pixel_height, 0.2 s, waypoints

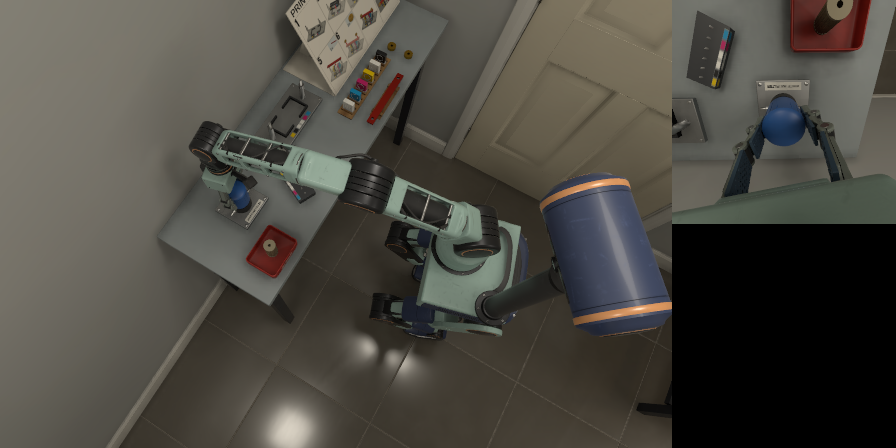R -263 1162 462, -1 100 -1, -28 -1 -96, 59. Base. Camera 1252, 0 95 31, 100 0 0

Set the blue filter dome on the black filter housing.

R235193088500501500510 B500500500
